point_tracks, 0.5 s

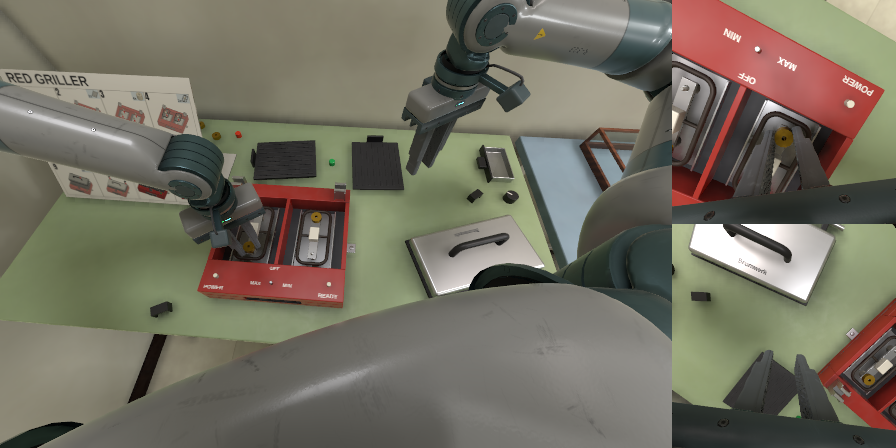R 172 -123 527, 0 49 87, -87 43 -24, 30. L -198 48 583, 0 49 87, -86 44 -25, 25. Base. Camera 588, 0 -49 -87
0: (440.7, 111.5, 0.422)
1: (429.1, 158.0, 0.533)
2: (409.5, 167.2, 0.520)
10: (227.7, 217.7, 0.478)
11: (237.4, 249.2, 0.578)
12: (256.3, 239.9, 0.589)
base: (0.000, 0.000, 0.000)

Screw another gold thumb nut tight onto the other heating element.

0: (440.8, 111.4, 0.422)
1: (429.2, 157.9, 0.533)
2: (409.5, 167.1, 0.520)
10: (228.0, 217.4, 0.478)
11: (241.7, 239.9, 0.588)
12: (252.7, 248.8, 0.578)
